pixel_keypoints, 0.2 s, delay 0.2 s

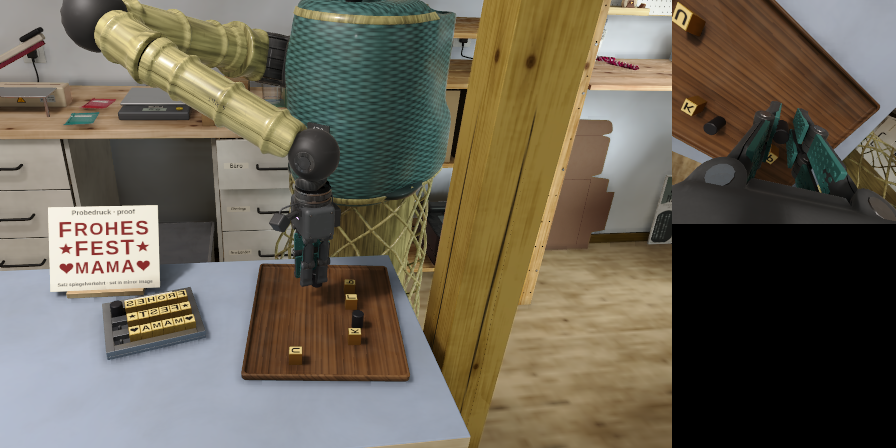R -47 88 994, -5 88 47, -40 -45 80, 19. Base. Camera 1460, 4 -88 -47

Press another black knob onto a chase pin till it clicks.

R420475456423569466419560452 B500500500
